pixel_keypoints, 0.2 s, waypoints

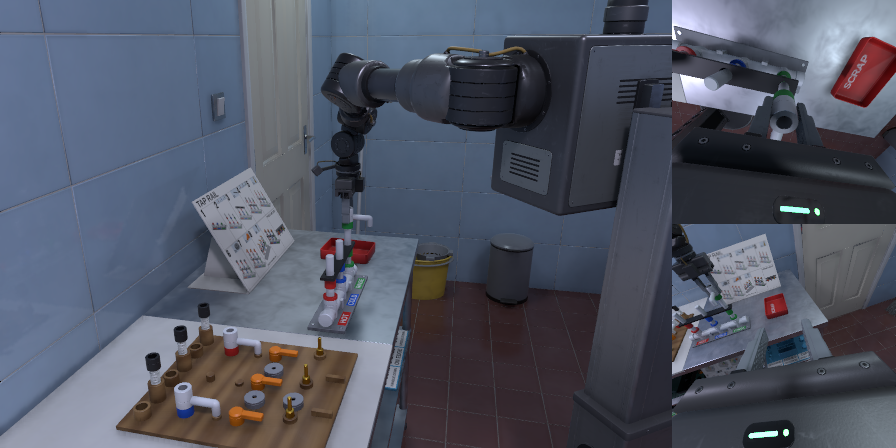R 474 -142 1573, -86 21 46, 39 -31 87, 48. L 32 -21 1486, 0 94 34, 22 -33 92, 31. Camera 682, -1 -94 -33

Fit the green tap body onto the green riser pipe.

R700411499 L511428502511489492510492511
